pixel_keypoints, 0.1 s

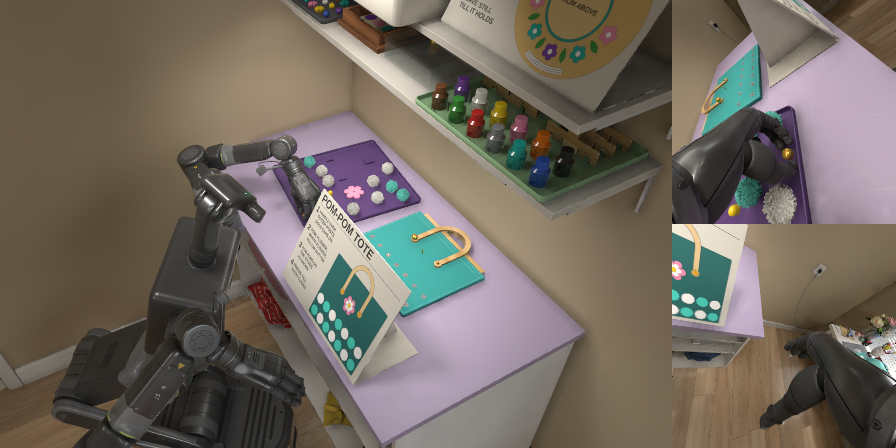R -132 324 1149, 3 73 68, 100 2 -6, 96, tips 15 -12 123, 21 106 124, 4 106 125, -13 107 122, -28 104 102. L -102 -34 1861, 3 73 69, -62 -52 58, 22, tips 15 -27 125, 24 -65 125, 6 -64 125, -10 -40 66, -21 -39 60. Base. Camera 2060, -3 -73 -68

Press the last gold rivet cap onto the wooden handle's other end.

R426689500404740500462743500 L465440500465480498470487502t500493499i500505500m500505500r500500500l500500500 B500500500
